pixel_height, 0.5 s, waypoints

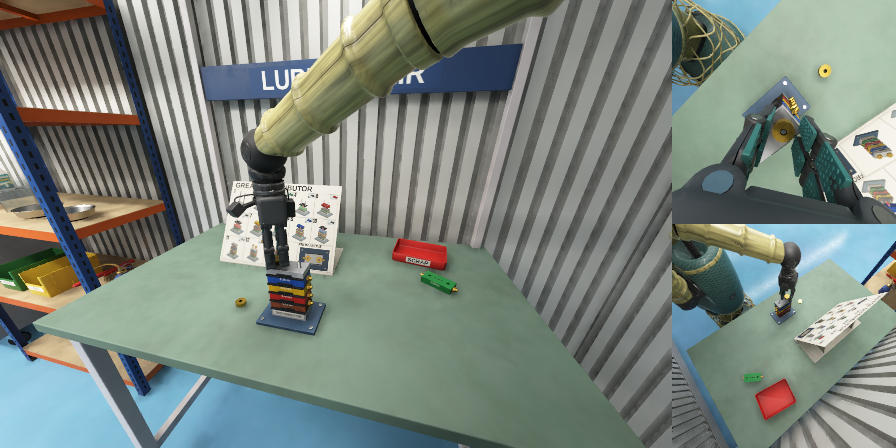R -139 263 453, 0 100 -1, -34 1 94, 34. Base. Camera 434, 0 38 93, 100 0 0

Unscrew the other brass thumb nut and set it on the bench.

R275255171501563500481 B500500500
